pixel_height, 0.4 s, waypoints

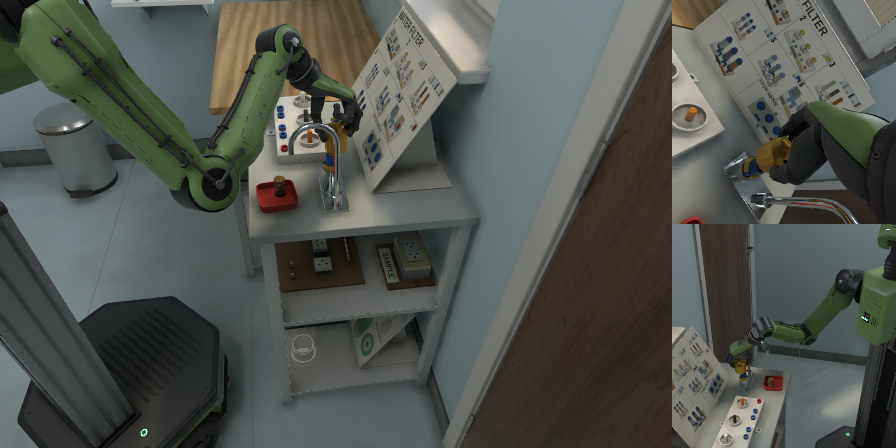R 7 529 850, 11 98 -19, 88 0 48, 41, tips 16 18 124, 24 74 125, 6 74 125, -10 42 56. Base. Camera 664, 1 68 73, 100 -1 0

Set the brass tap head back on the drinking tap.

R331135132500500500485t502526494i499486497m500486496r500500500 B500500500
